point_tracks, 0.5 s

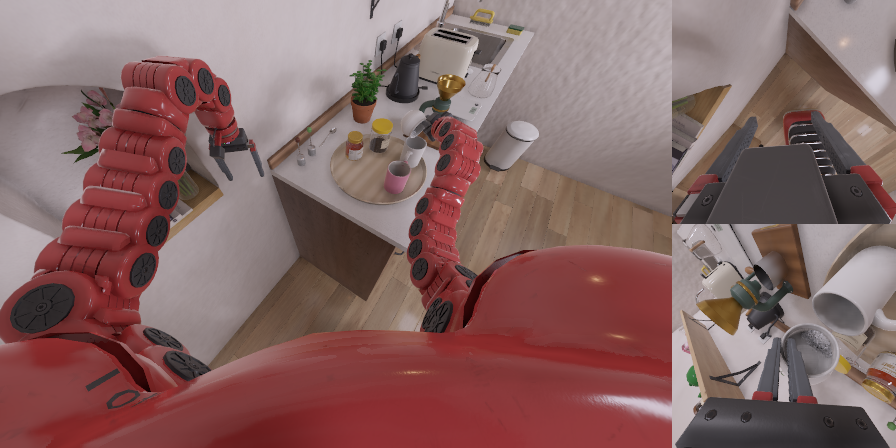R 315 -364 785, -1 -56 83, -73 58 38, 9. L -266 -147 659, 0 51 86, 98 -15 9, 80. Camera 669, 0 -51 -86
0: (438.5, 126.0, 0.686)
1: (428.5, 116.1, 0.780)
2: (421.3, 122.3, 0.791)
10: (228.0, 139.1, 0.556)
11: (261.9, 171.0, 0.664)
12: (227.2, 175.4, 0.655)

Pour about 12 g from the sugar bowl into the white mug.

0: (439.0, 140.3, 0.702)
1: (431.0, 122.0, 0.779)
2: (425.3, 125.2, 0.787)
10: (227.9, 139.2, 0.556)
11: (261.8, 171.1, 0.664)
12: (227.1, 175.4, 0.655)
